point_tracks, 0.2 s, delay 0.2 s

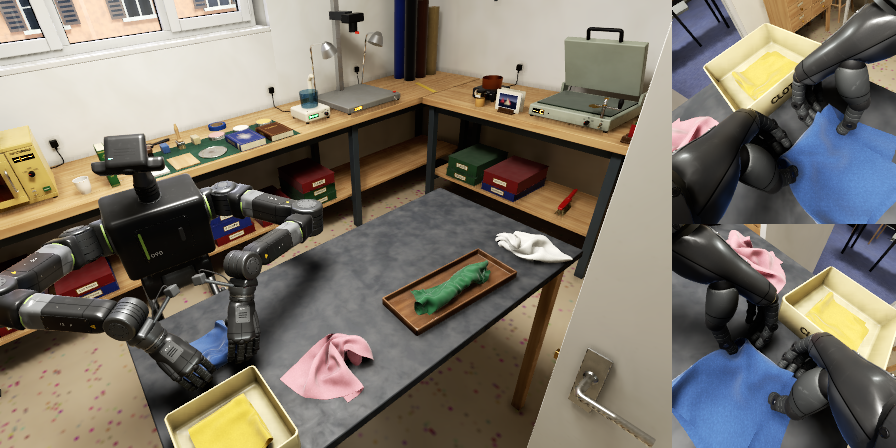R -326 346 972, 13 59 79, 83 37 -41, 34, tips 15 22 124, 21 71 125, 4 72 125, -13 72 122, -28 74 109. L -261 317 1006, -26 78 57, -29 -62 73, 26, tips 15 -26 124, 21 -67 125, 4 -67 126, -12 -68 121, -28 -70 109. Base. Camera 823, -8 -84 -54
0: (178.9, 348.2, 0.877)
1: (193.1, 359.5, 0.983)
2: (208.6, 371.0, 0.961)
3: (0.015, 0.022, 0.124)
4: (0.021, 0.071, 0.125)
5: (0.004, 0.072, 0.125)
6: (-0.013, 0.072, 0.122)
7: (-0.028, 0.074, 0.109)
10: (236.8, 318.1, 0.938)
11: (230.3, 341.3, 1.022)
12: (232.1, 356.8, 0.989)
13: (0.015, -0.026, 0.124)
14: (0.021, -0.067, 0.125)
15: (0.004, -0.067, 0.126)
16: (-0.012, -0.068, 0.121)
17: (-0.028, -0.070, 0.109)
base: (0.000, 0.000, 0.000)

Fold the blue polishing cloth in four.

0: (176.3, 339.0, 0.870)
1: (189.5, 353.7, 0.973)
2: (204.4, 365.6, 0.950)
6: (-0.013, 0.071, 0.122)
7: (-0.028, 0.073, 0.109)
10: (234.8, 310.3, 0.926)
11: (230.8, 334.2, 1.013)
12: (233.0, 349.6, 0.980)
13: (0.015, -0.027, 0.124)
14: (0.021, -0.068, 0.125)
